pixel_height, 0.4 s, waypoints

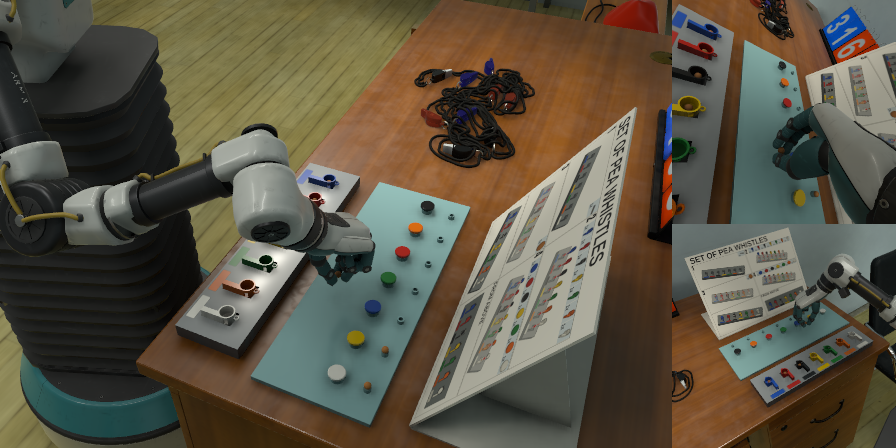R 3 639 617, 3 100 1, 78 -3 63, 3, tips 15 39 124, 24 57 125, 7 57 125, -10 41 63, -21 40 57. Camera 701, 0 66 75, 100 0 0

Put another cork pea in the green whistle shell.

R279253061501478501498t500501499i500499500m500499500r500500500l500500500
